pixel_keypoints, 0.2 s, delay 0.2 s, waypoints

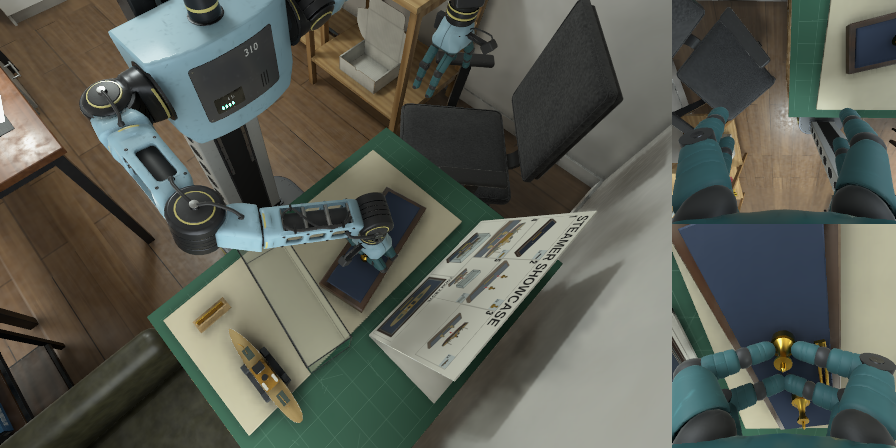R 84 68 888, 7 38 92, -68 -65 32, 13, tips 19 -15 108, 19 14 108, -19 6 108, -19 -6 108. L 242 -344 840, 0 44 90, -72 62 -31, 112, tips 19 66 131, 19 -66 131, -19 -66 131, -19 66 131. Base. Camera 1687, 0 -44 -90

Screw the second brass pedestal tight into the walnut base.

R535519498535557493537547490t500506497i500490494m500492494r500508494 L620201499586295499622253499 B500500500
